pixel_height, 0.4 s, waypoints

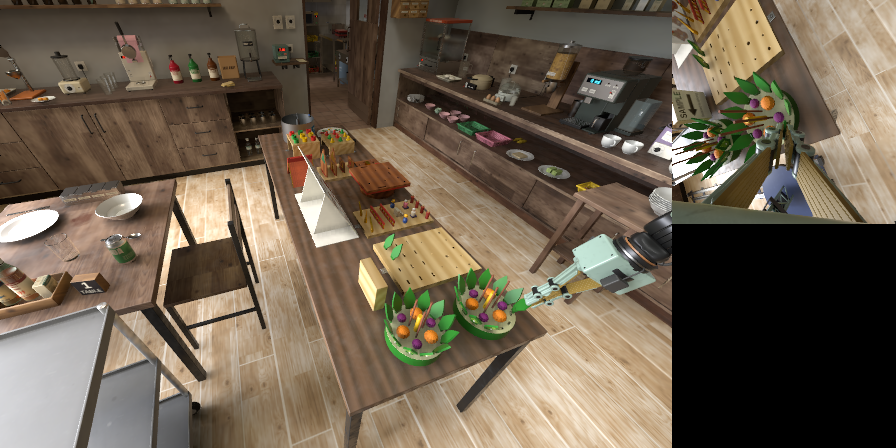R 580 682 471, -43 89 13, 86 45 -25, 4. Base. Camera 788, 0 64 77, 100 0 0

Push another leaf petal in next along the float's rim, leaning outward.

R533299101500500500501 B500500500
